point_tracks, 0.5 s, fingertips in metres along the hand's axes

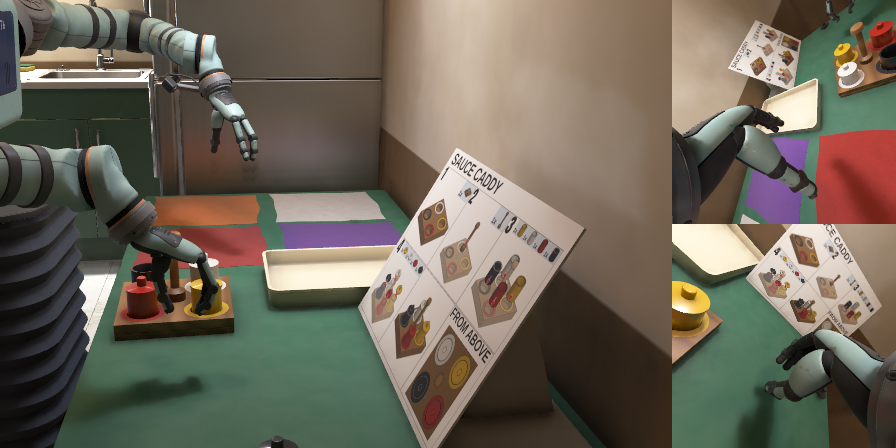R -199 106 967, 3 96 28, 100 -3 2, 28, tips 12 19 104, 18 59 105, 3 60 106. L -201 -138 1401, -1 96 29, -75 -20 63, 81, tips 13 10 103, 18 -89 104, 3 -89 105. Base. Camera 483, 1 -96 -29
0: (176.0, 215.8, 0.933)
1: (165.7, 303.8, 0.967)
2: (202.1, 302.6, 0.968)
3 thumb: (0.012, 0.019, 0.104)
4 index: (0.018, 0.059, 0.105)
5 middle: (0.003, 0.060, 0.106)
10: (227.7, 87.5, 1.366)
11: (212.9, 147.3, 1.433)
12: (247.6, 154.6, 1.370)
13 thumb: (0.013, 0.010, 0.103)
14 index: (0.018, -0.089, 0.104)
15 middle: (0.003, -0.089, 0.105)
base: (0.000, 0.000, 0.000)

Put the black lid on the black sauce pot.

0: (204.9, 239.5, 0.865)
1: (194.2, 333.1, 0.899)
2: (233.0, 332.2, 0.898)
3 thumb: (0.013, 0.019, 0.104)
10: (227.6, 87.4, 1.366)
11: (212.8, 147.2, 1.433)
12: (247.5, 154.5, 1.369)
